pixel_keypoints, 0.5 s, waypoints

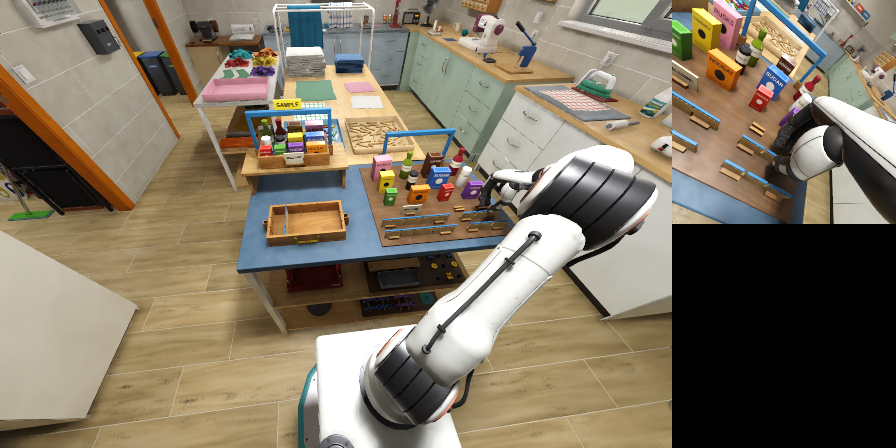R 576 -70 845, 0 64 77, -11 -77 63, 14, tips 21 49 176, 34 84 178, 9 84 178, -14 57 94, -30 56 85. Base. Camera 687, 0 -65 -76

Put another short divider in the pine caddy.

R663445537647483539644476529t500500500i500499500r500500500l500500500 B500500500
